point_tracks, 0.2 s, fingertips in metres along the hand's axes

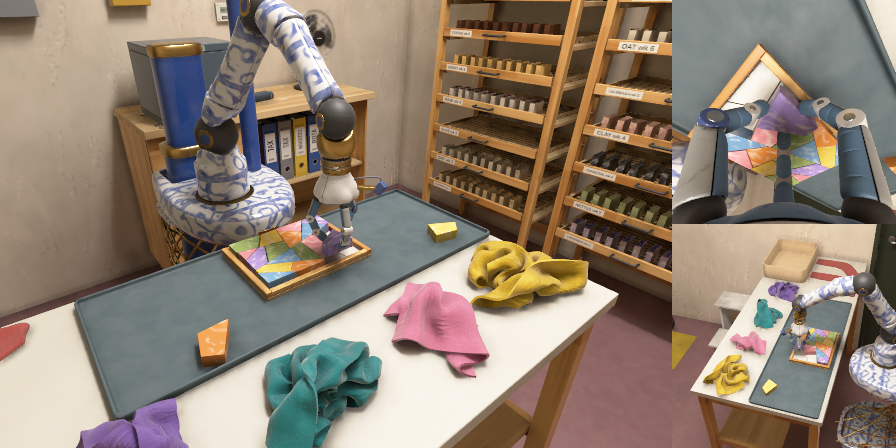R 1 26 918, 1 88 47, -60 38 -70, 39, tips 0 -28 146, 24 14 146, -24 13 146. Base. Camera 531, -1 -88 -48
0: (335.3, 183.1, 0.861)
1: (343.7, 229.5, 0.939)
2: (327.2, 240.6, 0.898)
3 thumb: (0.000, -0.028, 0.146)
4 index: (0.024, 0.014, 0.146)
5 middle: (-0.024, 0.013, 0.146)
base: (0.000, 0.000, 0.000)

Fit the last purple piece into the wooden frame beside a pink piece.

0: (335.4, 183.7, 0.862)
1: (341.9, 231.4, 0.934)
2: (329.3, 239.7, 0.903)
3 thumb: (0.000, -0.022, 0.144)
4 index: (0.016, 0.010, 0.143)
5 middle: (-0.016, 0.010, 0.143)
